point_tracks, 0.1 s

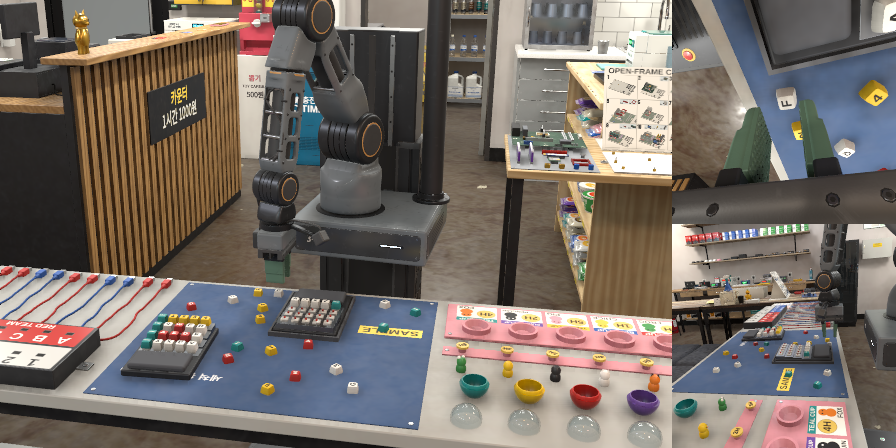R -120 103 1604, 0 95 33, -25 32 -92, 27. Base. Camera 651, 0 -95 -31
0: (275.7, 217.8, 1.565)
1: (280.8, 268.4, 1.626)
2: (273.7, 276.9, 1.583)
base: (0.000, 0.000, 0.000)

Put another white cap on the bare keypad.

0: (275.6, 221.2, 1.567)
1: (280.7, 271.6, 1.627)
2: (273.6, 280.1, 1.585)
